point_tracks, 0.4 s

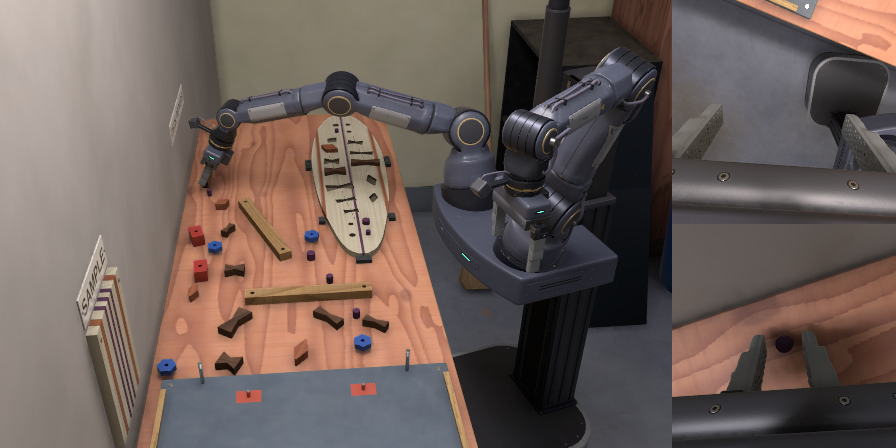R -373 -133 2143, -41 72 56, 17 -54 82, 33. L 319 41 1341, 2 84 55, -33 -51 80, 110. Base. Camera 1080, -2 -84 -54
0: (218.2, 143.7, 2.076)
1: (201.6, 181.1, 2.121)
2: (207.3, 172.0, 2.165)
10: (521.6, 187.9, 1.275)
11: (495.9, 227.2, 1.393)
12: (533.4, 266.2, 1.289)
base: (0.000, 0.000, 0.000)

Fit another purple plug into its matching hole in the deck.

0: (218.3, 145.5, 2.079)
1: (203.0, 180.5, 2.134)
2: (205.9, 175.9, 2.156)
10: (521.5, 187.9, 1.275)
11: (495.8, 227.2, 1.393)
12: (533.4, 266.1, 1.289)
